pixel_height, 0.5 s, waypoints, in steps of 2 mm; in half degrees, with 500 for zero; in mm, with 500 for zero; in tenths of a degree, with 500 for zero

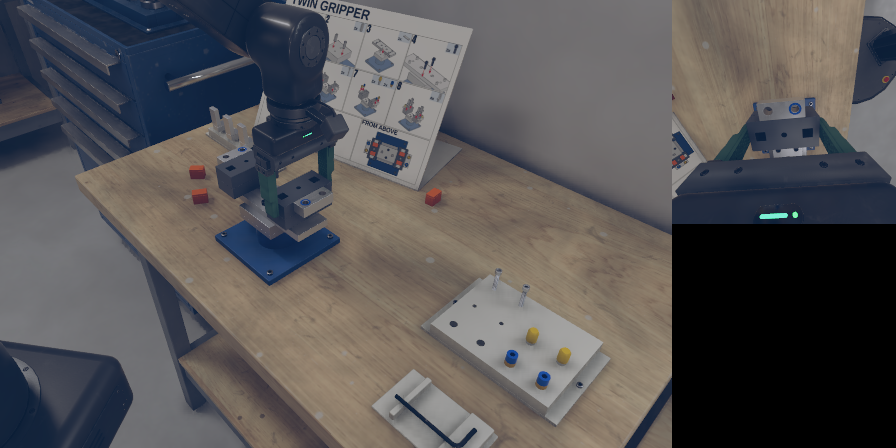R -56 451 631, 0 100 0, -73 0 -68, 90. Base. Camera 1386, 0 63 78, 100 1 0

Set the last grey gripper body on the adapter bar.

R298198463500500500490
